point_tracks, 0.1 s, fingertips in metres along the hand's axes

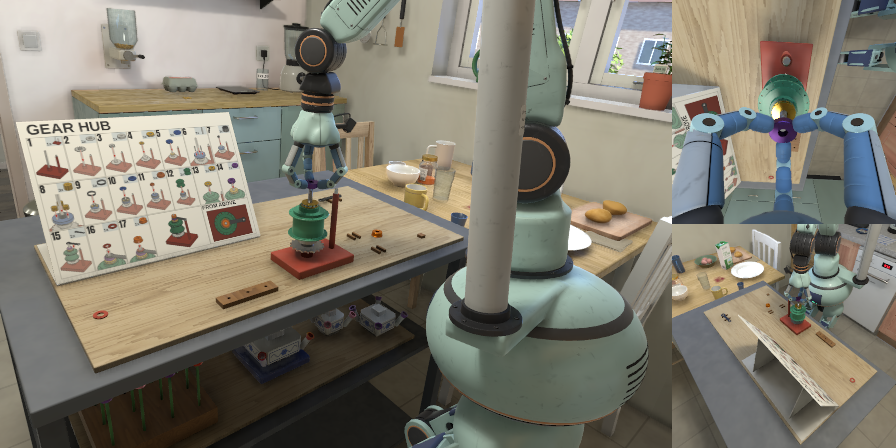R -48 -73 897, -9 91 40, 23 41 -88, 24, tips 0 -21 131, 17 9 132, -18 10 132. Base. Camera 466, 8 -92 -39
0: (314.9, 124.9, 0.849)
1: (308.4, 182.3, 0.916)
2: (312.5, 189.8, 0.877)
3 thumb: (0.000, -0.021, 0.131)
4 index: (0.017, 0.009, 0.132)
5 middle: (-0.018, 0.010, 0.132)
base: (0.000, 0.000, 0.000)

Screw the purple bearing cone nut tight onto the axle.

0: (314.8, 126.2, 0.850)
1: (309.0, 184.7, 0.911)
2: (311.7, 189.7, 0.885)
3 thumb: (0.000, -0.015, 0.128)
4 index: (0.006, 0.004, 0.125)
5 middle: (-0.007, 0.004, 0.125)
